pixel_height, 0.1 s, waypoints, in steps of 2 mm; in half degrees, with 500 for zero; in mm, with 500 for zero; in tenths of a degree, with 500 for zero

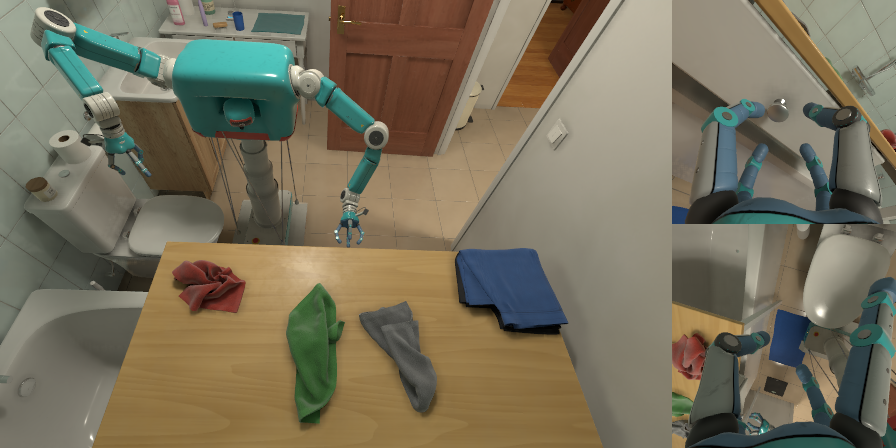R -656 823 778, -2 99 -17, 52 15 84, 45, tips 0 -29 123, 96 0 109, 0 29 124, -95 0 110. L 102 1123 690, -3 10 -99, 0 -99 -10, 59, tips 0 36 123, 36 0 123, 0 -36 123, -36 0 123. Base. Camera 1881, 4 82 57, 100 -4 0

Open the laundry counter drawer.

R130166528500500500501t500499500i498500501m500500500r498500498 L348242378500500500495t500499500i498500500m500502500r502500500 B500500500
